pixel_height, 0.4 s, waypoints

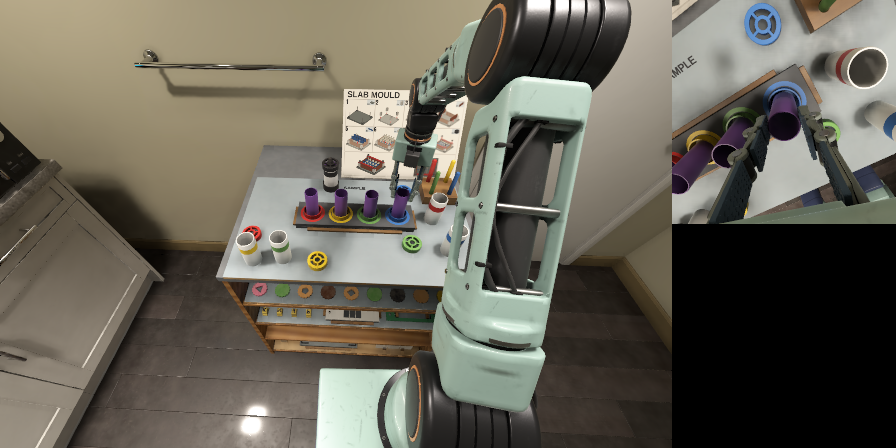R 195 550 574, 0 100 0, 95 0 -31, 38. Base. Camera 685, 0 77 64, 100 0 0

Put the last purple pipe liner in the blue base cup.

R402193126500500500499 B500500500
